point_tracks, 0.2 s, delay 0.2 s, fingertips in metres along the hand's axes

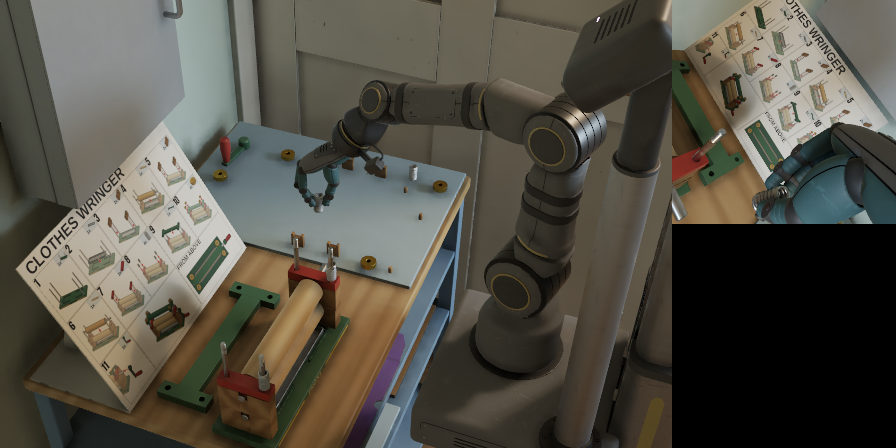R -30 -41 1628, 1 76 65, -99 -6 9, 9, tips 13 27 105, 18 48 105, 4 49 106. Base. Camera 1249, -1 -76 -65
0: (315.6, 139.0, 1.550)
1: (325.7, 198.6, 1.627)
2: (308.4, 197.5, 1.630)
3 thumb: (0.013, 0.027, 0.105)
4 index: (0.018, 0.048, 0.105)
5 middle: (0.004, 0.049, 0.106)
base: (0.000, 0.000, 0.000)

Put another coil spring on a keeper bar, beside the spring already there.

0: (291.1, 158.7, 1.497)
1: (300.0, 219.2, 1.575)
2: (287.7, 218.2, 1.577)
3 thumb: (0.013, 0.035, 0.103)
4 index: (0.018, 0.045, 0.104)
5 middle: (0.004, 0.046, 0.104)
